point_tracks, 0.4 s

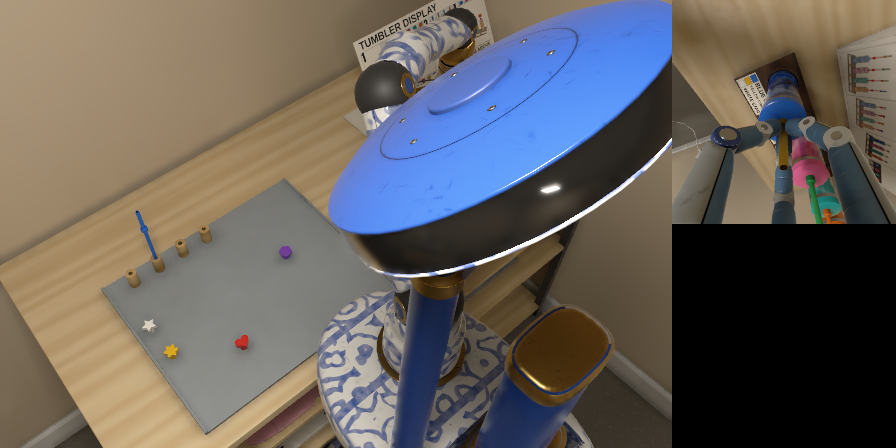R 244 -226 1483, 4 60 80, 21 -78 58, 6, tips 0 -12 146, 10 5 145, -9 5 146. Base. Camera 2084, -2 -62 -79
0: (450.3, 79.6, 1.388)
1: (444.1, 125.5, 1.476)
2: (445.4, 117.4, 1.491)
3: (0.000, -0.012, 0.146)
4: (0.010, 0.005, 0.145)
5: (-0.009, 0.005, 0.146)
base: (0.000, 0.000, 0.000)

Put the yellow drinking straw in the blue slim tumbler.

0: (451.9, 67.5, 1.364)
1: (445.2, 117.2, 1.447)
2: (447.3, 104.7, 1.471)
3: (0.000, -0.019, 0.146)
4: (0.015, 0.008, 0.146)
5: (-0.015, 0.009, 0.146)
